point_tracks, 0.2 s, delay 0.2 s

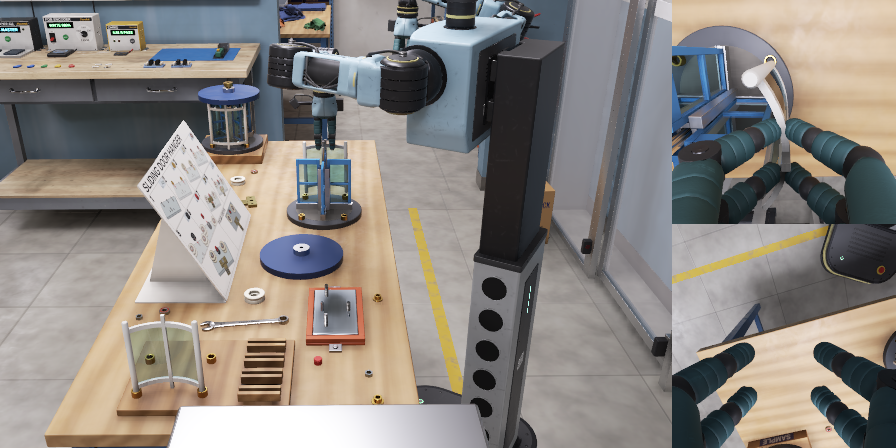R 199 -464 1946, -2 90 43, -26 41 -87, 40, tips 19 -28 131, 19 28 131, -19 28 131, -19 -29 131. L -28 -214 1793, 1 90 43, 3 -43 90, 0, tips 19 7 130, 19 -8 130, -19 -9 130, -19 7 130. Base. Camera 755, -1 -90 -44
0: (406.0, 20.8, 1.894)
1: (405.2, 61.3, 1.973)
2: (401.7, 65.6, 1.920)
3: (0.019, -0.028, 0.131)
4: (0.019, 0.028, 0.131)
5: (-0.019, 0.028, 0.131)
6: (-0.019, -0.029, 0.131)
10: (323.6, 99.0, 1.741)
11: (324.6, 141.8, 1.802)
12: (324.3, 144.2, 1.784)
13: (0.019, 0.007, 0.130)
14: (0.019, -0.008, 0.130)
15: (-0.019, -0.009, 0.130)
16: (-0.019, 0.007, 0.130)
base: (0.000, 0.000, 0.000)

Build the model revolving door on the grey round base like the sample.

0: (406.1, 20.7, 1.894)
1: (405.3, 61.3, 1.972)
2: (401.7, 65.6, 1.920)
4: (0.019, 0.029, 0.131)
5: (-0.019, 0.029, 0.131)
10: (323.2, 99.5, 1.740)
11: (324.2, 142.2, 1.801)
12: (323.9, 144.7, 1.783)
13: (0.019, -0.013, 0.119)
14: (0.019, 0.023, 0.110)
15: (-0.019, 0.017, 0.114)
16: (-0.019, -0.023, 0.111)
